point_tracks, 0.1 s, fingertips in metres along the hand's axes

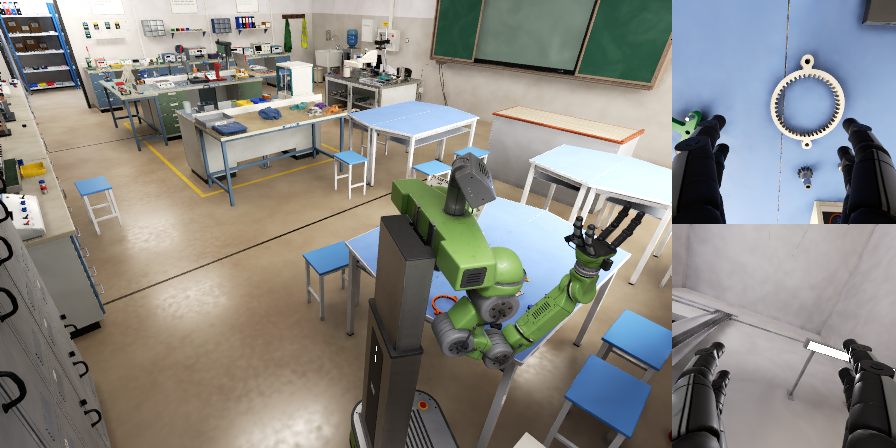R 686 -14 940, -7 -80 -60, -96 22 -18, 126, tips 18 -74 147, 18 74 147, -18 74 147, -18 -74 147. L 640 148 1972, 0 85 52, -64 -40 66, 126, tips 18 74 147, 18 -74 147, -18 -74 147, -18 74 147. Base. Camera 1233, 0 -86 -51
0: (592.0, 253.5, 1.011)
1: (632.0, 211.4, 0.953)
2: (584.0, 223.9, 0.926)
3 thumb: (0.018, -0.074, 0.147)
4 index: (0.018, 0.074, 0.147)
5 middle: (-0.018, 0.074, 0.147)
6 ring: (-0.018, -0.074, 0.147)
10: (460.5, 231.9, 1.909)
11: (445.0, 245.0, 2.020)
12: (468.7, 257.4, 1.924)
13 thumb: (0.018, 0.074, 0.147)
14 index: (0.018, -0.074, 0.147)
15 middle: (-0.018, -0.074, 0.147)
16 ring: (-0.018, 0.074, 0.147)
base: (0.000, 0.000, 0.000)

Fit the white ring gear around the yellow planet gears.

0: (591.0, 252.8, 1.013)
1: (630.9, 210.8, 0.955)
2: (583.1, 223.1, 0.928)
10: (460.2, 231.8, 1.911)
11: (444.8, 245.0, 2.021)
12: (468.5, 257.3, 1.925)
base: (-0.044, 0.024, 0.000)
